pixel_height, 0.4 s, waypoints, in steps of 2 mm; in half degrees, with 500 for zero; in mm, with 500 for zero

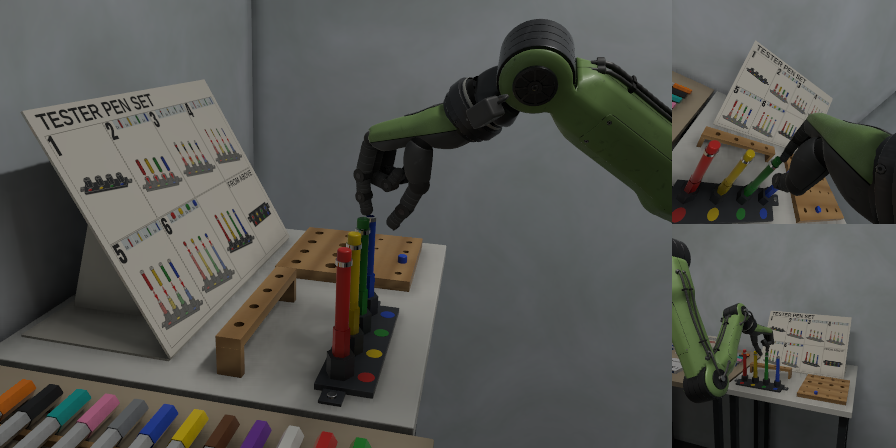R 56 195 646, -19 97 15, -78 -24 57, 10, tips 15 29 125, 15 65 126, 7 43 74, -10 40 66. Camera 1208, 1 31 95, 100 -3 0

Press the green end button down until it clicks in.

R380220500500499501501t500500500i500500499m500500500r500500500
